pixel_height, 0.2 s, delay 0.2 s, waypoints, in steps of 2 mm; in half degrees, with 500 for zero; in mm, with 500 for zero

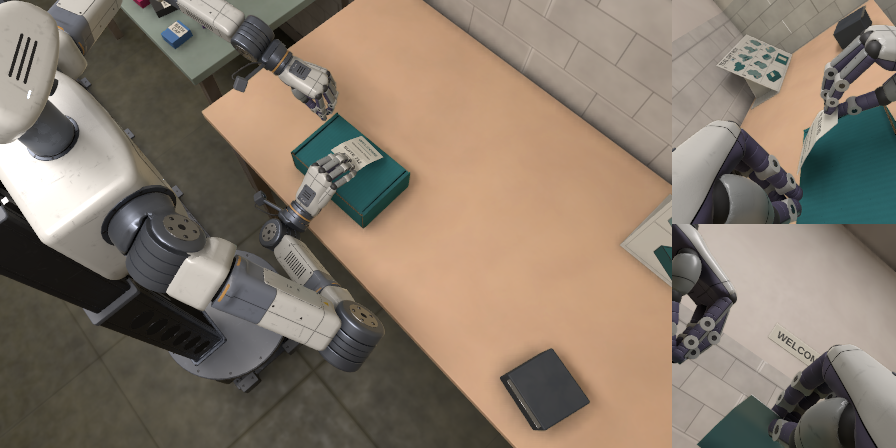R -56 973 552, 69 26 67, 18 -97 18, 0, tips 14 43 124, 19 54 125, 4 53 124, -12 48 120, -28 52 110. L -101 958 671, 28 95 -15, -84 31 44, 0, tips 14 -40 124, 21 -50 126, 4 -50 125, -13 -51 122, -27 -53 109. Camera 1933, -7 92 38, 100 7 0

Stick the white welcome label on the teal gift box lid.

Rt499515494i501488495m501492496r500501501l500501500 L322112487500499500500t501497499i500502499m500501500l500500500
